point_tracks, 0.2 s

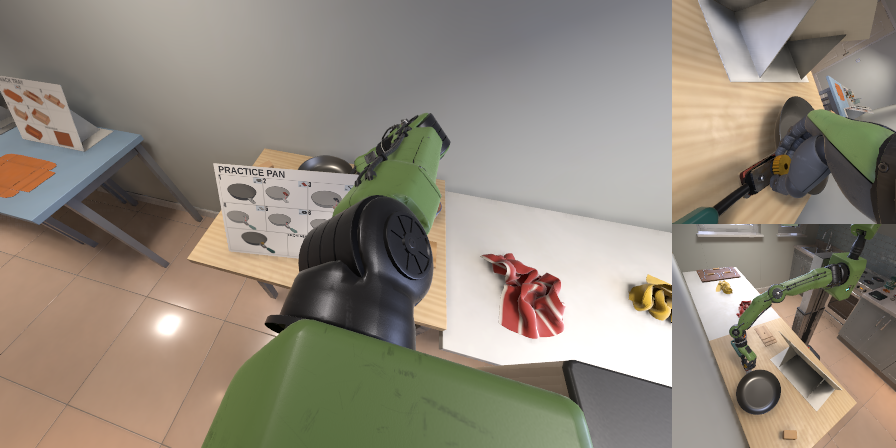R 106 -190 894, -5 21 98, -95 29 -11, 25, tips 15 25 124, 24 64 125, 7 65 125, -10 40 61. Base. Head -74 56. Camera 700, 0 -56 -83
0: (367.3, 161.0, 0.776)
1: (366.9, 173.8, 0.896)
2: (356.3, 176.8, 0.891)
3: (0.015, 0.025, 0.124)
4: (0.024, 0.064, 0.125)
5: (0.007, 0.065, 0.125)
6: (-0.010, 0.040, 0.061)
base: (0.000, 0.000, 0.000)
head: (-1.300, 0.970)

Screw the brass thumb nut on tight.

0: (365.1, 158.4, 0.777)
1: (365.4, 174.2, 0.893)
2: (357.9, 175.8, 0.892)
3: (0.016, 0.036, 0.122)
4: (0.023, 0.058, 0.124)
5: (0.006, 0.059, 0.123)
6: (-0.010, 0.040, 0.059)
